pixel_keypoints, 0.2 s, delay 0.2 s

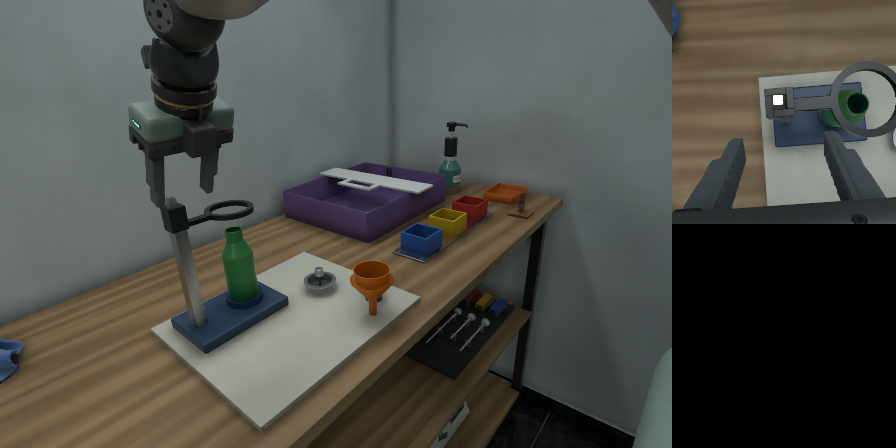R -206 -47 541, -24 75 61, 68 -32 66, 60. Base. Camera 418, -6 -92 -38

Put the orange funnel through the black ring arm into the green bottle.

R407348409366497408426464431 B500500500
